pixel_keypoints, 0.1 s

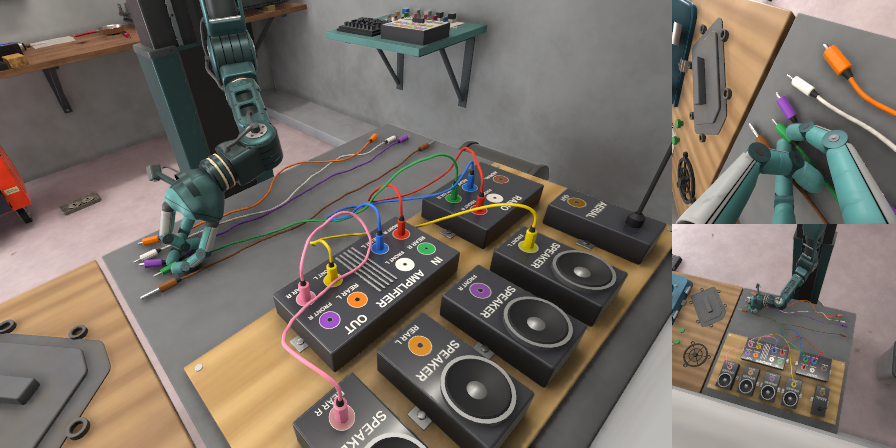R -272 62 638, -43 89 17, 63 17 76, 19, tips 0 29 106, 11 6 151, -10 6 151. Base. Camera 436, -8 -79 -61

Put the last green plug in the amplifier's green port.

R363459502330555511343556493t500500500i486493492m513493492 B500500500
